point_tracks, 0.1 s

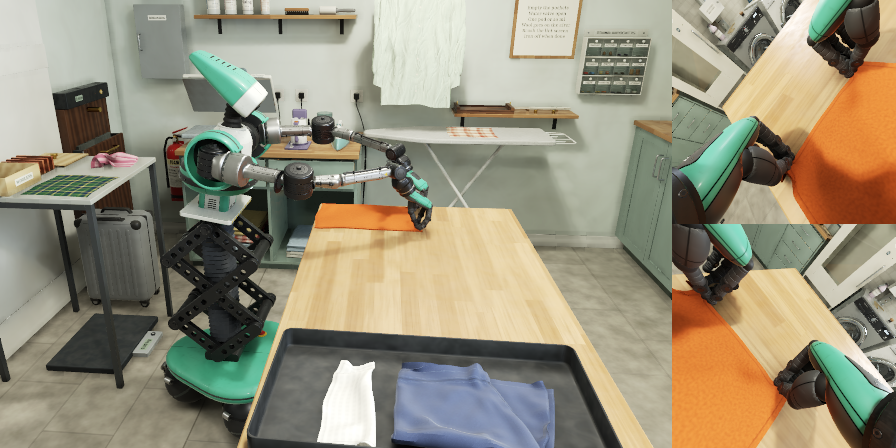R 283 3 1952, -7 94 34, 97 -2 24, 0, tips 13 45 122, 21 48 125, 3 46 124, -13 47 122, -28 49 110. L 298 -63 2121, -6 91 40, -89 -23 39, 0, tips 16 -44 122, 22 -49 125, 7 -46 124, -13 -47 121, -28 -49 109. Base. Camera 879, 0 -93 -37
0: (420.2, 190.8, 1.912)
1: (413.4, 223.9, 1.950)
2: (418.8, 223.8, 1.955)
3: (0.013, 0.045, 0.122)
4: (0.021, 0.048, 0.125)
5: (0.003, 0.046, 0.124)
6: (-0.013, 0.047, 0.122)
7: (-0.028, 0.049, 0.110)
10: (417.3, 176.3, 2.073)
11: (411.0, 205.7, 2.125)
12: (416.0, 206.9, 2.118)
13: (0.016, -0.044, 0.122)
14: (0.022, -0.049, 0.125)
15: (0.007, -0.046, 0.124)
16: (-0.013, -0.047, 0.121)
17: (-0.028, -0.049, 0.109)
base: (0.000, 0.000, 0.000)

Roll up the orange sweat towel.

0: (420.4, 189.9, 1.910)
1: (413.6, 223.0, 1.948)
2: (418.9, 222.9, 1.953)
3: (0.016, 0.040, 0.122)
4: (0.021, 0.054, 0.125)
5: (0.003, 0.056, 0.125)
6: (-0.013, 0.060, 0.122)
7: (-0.029, 0.063, 0.110)
10: (417.5, 175.6, 2.072)
11: (411.1, 205.0, 2.125)
12: (416.2, 206.2, 2.117)
13: (0.016, -0.040, 0.121)
14: (0.022, -0.055, 0.124)
15: (0.004, -0.058, 0.125)
16: (-0.013, -0.060, 0.122)
17: (-0.029, -0.063, 0.110)
